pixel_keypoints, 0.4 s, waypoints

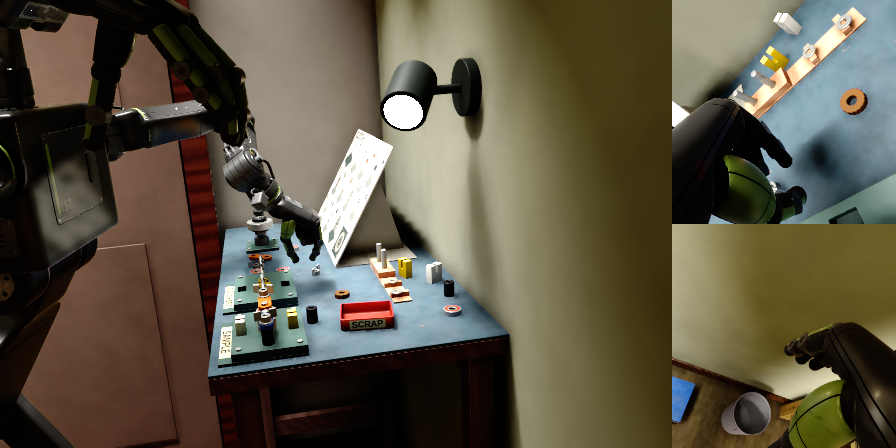R -138 -74 479, 7 96 26, 100 -5 -8, 96, tips 15 -12 123, 21 106 124, 4 106 125, -13 107 122, -28 104 102. L -68 68 1258, 4 91 41, -98 12 -17, 9, tips 15 -30 124, 15 -65 125, 7 -43 73, -10 -40 65, -21 -39 59. Base. Camera 459, -8 -96 -26

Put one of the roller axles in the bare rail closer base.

R306132500 L536435543531518526547514528t500502500i500499500m500500501r500500501l500500501 B500500500
